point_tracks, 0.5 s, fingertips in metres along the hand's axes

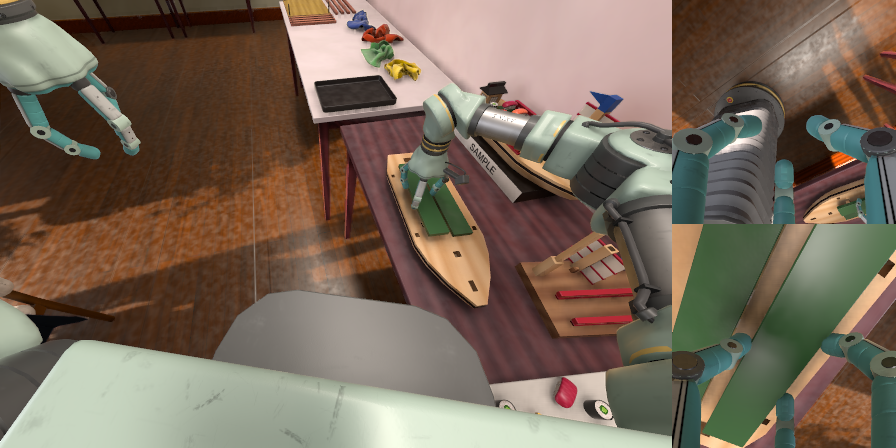R 228 -85 671, 5 58 81, -99 14 -4, 68, tips 0 -40 150, 37 23 147, -37 23 147. L -342 -127 373, 1 59 81, -15 -80 58, 46, tips 0 31 146, 26 -15 147, -27 -15 147. Base. Camera 586, 0 -59 -81
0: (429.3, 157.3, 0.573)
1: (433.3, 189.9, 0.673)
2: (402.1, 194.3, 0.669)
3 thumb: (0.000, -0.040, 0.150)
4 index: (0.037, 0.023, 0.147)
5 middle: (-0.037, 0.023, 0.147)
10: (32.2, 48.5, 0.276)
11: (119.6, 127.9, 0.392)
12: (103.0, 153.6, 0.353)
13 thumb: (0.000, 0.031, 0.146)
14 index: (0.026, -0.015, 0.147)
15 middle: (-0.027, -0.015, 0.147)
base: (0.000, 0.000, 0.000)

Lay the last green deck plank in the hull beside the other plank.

0: (428.0, 161.6, 0.584)
1: (429.6, 193.3, 0.684)
2: (404.0, 197.0, 0.680)
3 thumb: (0.000, -0.024, 0.146)
4 index: (0.031, 0.011, 0.145)
5 middle: (-0.031, 0.010, 0.145)
10: (32.2, 48.5, 0.276)
11: (119.5, 127.9, 0.392)
12: (103.0, 153.6, 0.353)
13 thumb: (0.000, 0.031, 0.147)
14 index: (0.027, -0.016, 0.147)
15 middle: (-0.026, -0.016, 0.147)
